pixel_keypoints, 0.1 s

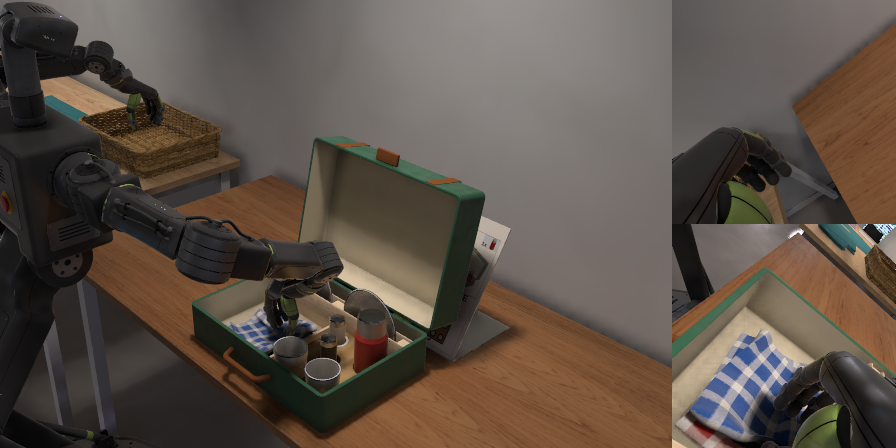R -111 214 1672, -2 89 46, -68 -35 64, 30, tips 15 24 125, 21 69 126, 4 69 125, -13 70 121, -28 72 109. L -504 -267 2130, -2 88 47, -73 31 -61, 50, tips 15 -14 124, 21 -79 125, 4 -80 125, -13 -80 121, -28 -82 109. Base. Camera 1021, 1 -89 -46

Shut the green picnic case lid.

R445574498455656497438639500t500500500i500500500m500500500r500500500l500500500 L307284500298355499323344501t500500500i500499500m500500500l500500500 B500500500
